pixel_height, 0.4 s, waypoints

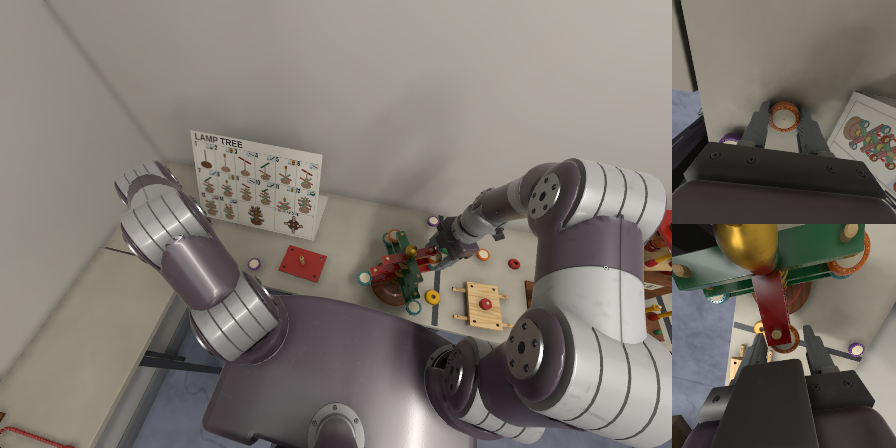R 269 689 302, -23 97 -5, -22 0 98, 53. L -454 844 445, 1 100 0, 24 0 97, 39. Base. Camera 859, 0 86 50, 100 0 0

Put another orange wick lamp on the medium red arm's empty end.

R437253175500501500503 L201234022500500500490 B500500500
